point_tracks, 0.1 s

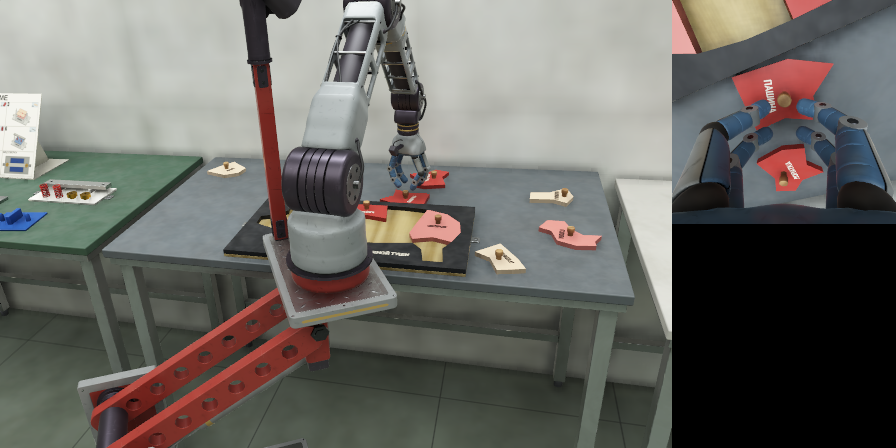R 210 -121 1725, 7 89 46, -82 -21 54, 28, tips 18 -22 146, 18 22 146, -18 22 147, -18 -22 147. Base. Camera 739, -6 -89 -45
0: (407.2, 141.5, 1.670)
1: (415.3, 182.4, 1.712)
2: (400.6, 179.5, 1.737)
3: (0.018, -0.022, 0.146)
4: (0.018, 0.022, 0.146)
5: (-0.018, 0.022, 0.147)
6: (-0.018, -0.022, 0.147)
base: (0.000, 0.000, 0.000)

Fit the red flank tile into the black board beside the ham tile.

0: (407.3, 146.9, 1.677)
1: (414.0, 187.2, 1.721)
2: (402.0, 184.8, 1.742)
3: (0.018, -0.017, 0.146)
4: (0.018, 0.018, 0.146)
5: (-0.018, 0.017, 0.147)
6: (-0.018, -0.017, 0.147)
